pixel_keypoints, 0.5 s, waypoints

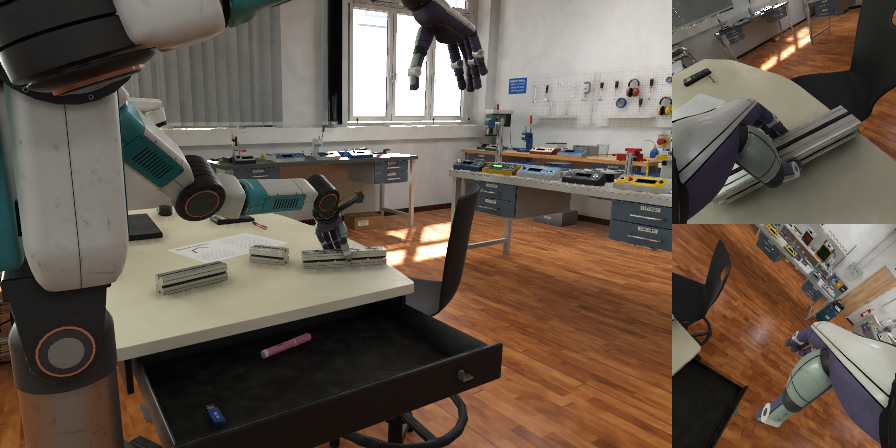R 180 -240 855, 0 98 21, 86 -11 50, 93, tips 15 -10 122, 21 103 119, 4 105 123, -13 105 119, -28 101 98. L 26 77 1319, 34 91 24, 15 20 -97, 35, tips 16 -19 122, 21 -68 123, 4 -68 122, -13 -68 119, -28 -71 108. Camera 477, 0 -98 -21

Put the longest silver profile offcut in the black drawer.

R605178500577288500626291500 L498465433517535440513529430t501475493i499516497m500507498r500504499l500500500
